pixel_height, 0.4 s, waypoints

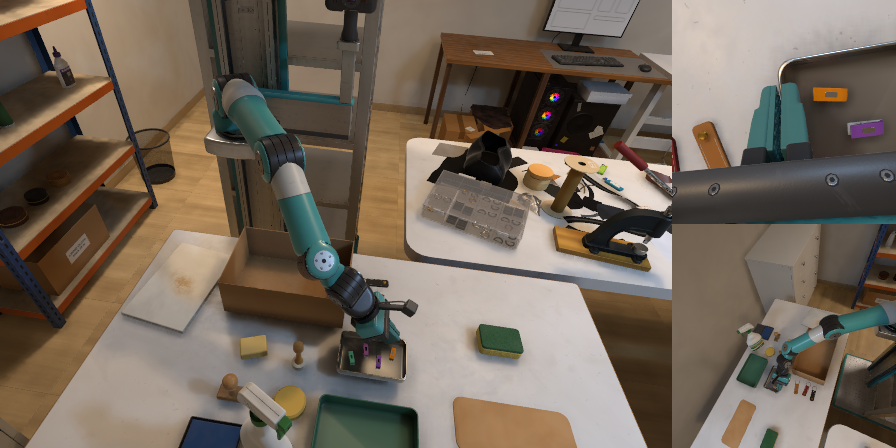R 162 766 489, 60 80 -8, -14 0 -99, 2. Camera 817, 3 66 75, 100 -5 0

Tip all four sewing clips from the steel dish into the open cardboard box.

R382305142500488500498
